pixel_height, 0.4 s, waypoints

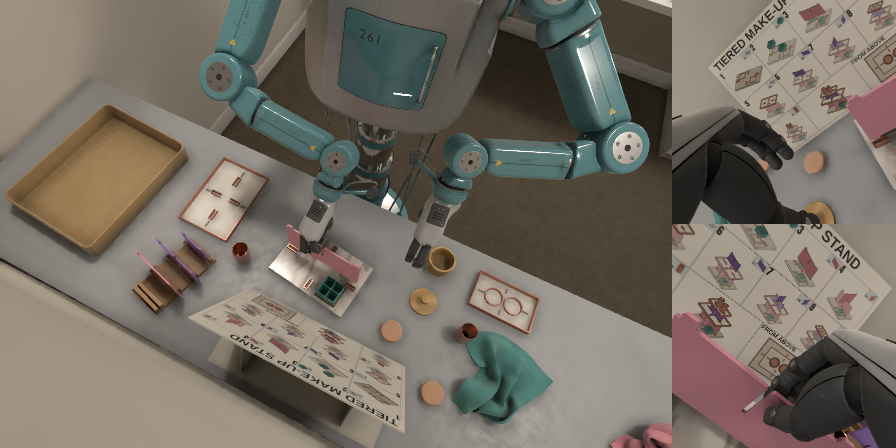R 5 867 372, 1 100 -7, -56 -5 -83, 0, tips 15 40 124, 24 54 125, 7 54 125. L 220 795 347, 0 100 1, 32 -1 95, 56, tips 15 -11 125, 24 -82 126, 6 -82 125. Base. Camera 1009, 5 90 44, 100 -6 0

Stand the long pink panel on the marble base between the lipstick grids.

R315245135499501501500t501515494i497493497m499492496 L416243215t500500500i500499500m500499500 B500500500
